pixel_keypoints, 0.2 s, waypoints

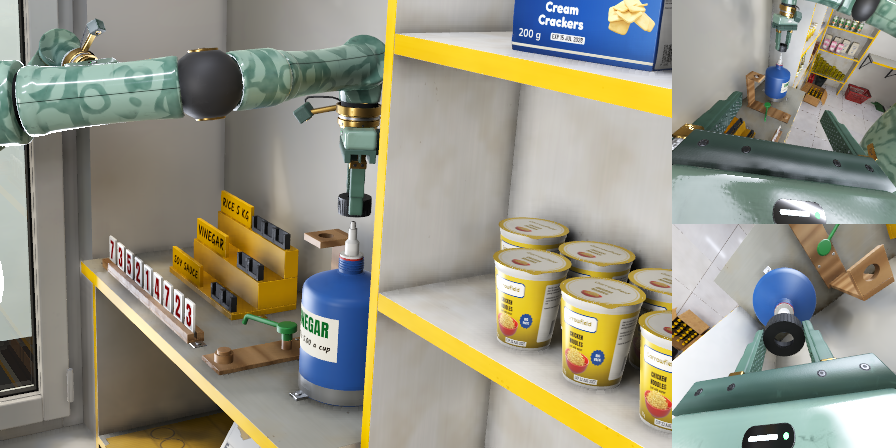R 28 -34 1549, -5 96 28, -6 -28 96, 50. L -379 -229 1827, 72 47 -51, -66 23 -72, 110. Base. Camera 1539, 5 -96 -28

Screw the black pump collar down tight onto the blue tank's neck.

R521351500519474503515458497 L252271500 B500500500
